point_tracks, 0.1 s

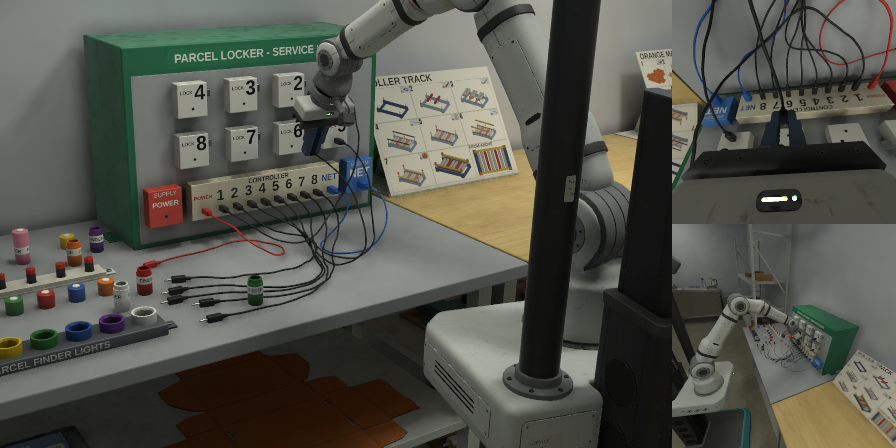R -50 -154 1751, -26 70 66, -85 16 -50, 11. Base. Camera 618, 2 -95 -33
0: (324.9, 99.6, 1.671)
1: (316.7, 146.1, 1.758)
2: (303.5, 148.0, 1.743)
base: (0.000, 0.000, 0.000)

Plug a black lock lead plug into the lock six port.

0: (318.5, 99.6, 1.690)
1: (307.8, 145.8, 1.774)
2: (299.4, 146.9, 1.764)
